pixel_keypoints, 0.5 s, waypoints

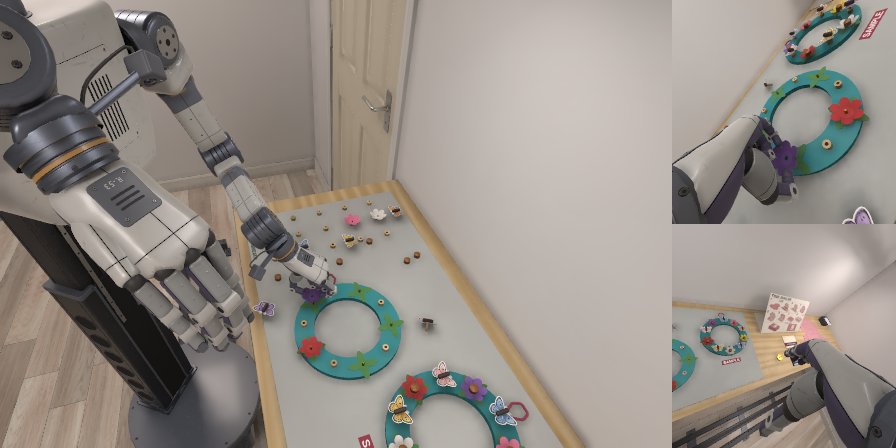R -138 65 362, 0 73 68, 87 34 -37, 96, tips 15 -12 123, 21 106 124, 4 106 125, -13 107 122, -28 104 102. L -57 175 911, 0 73 68, -98 -13 14, 22, tips 16 -21 106, 17 -72 108, 7 -43 70, -10 -40 63, -21 -39 57. Base. Camera 800, 0 -73 -68

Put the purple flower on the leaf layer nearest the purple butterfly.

R317453499 L475568521470612518484616519t500500499i500501499m500500500r500500500l501500501 B500500500
